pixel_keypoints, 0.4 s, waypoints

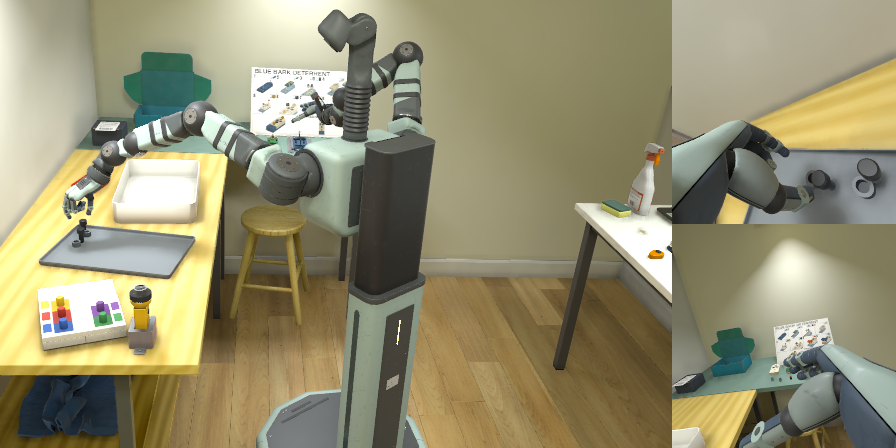R -119 -355 2222, -88 20 43, 26 -56 79, 81, tips 13 -10 103, 18 89 104, 3 90 105, -11 90 102. L -718 -29 1926, -16 85 51, 78 -21 59, 26, tips 13 -12 105, 13 -66 105, 5 -36 62, -8 -34 56. Base. Camera 911, 7 -91 -41

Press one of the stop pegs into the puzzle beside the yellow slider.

R495319500458345500467324500 L242428501253481502234487500t500500500i500500500m500500500r500500499 B500500500
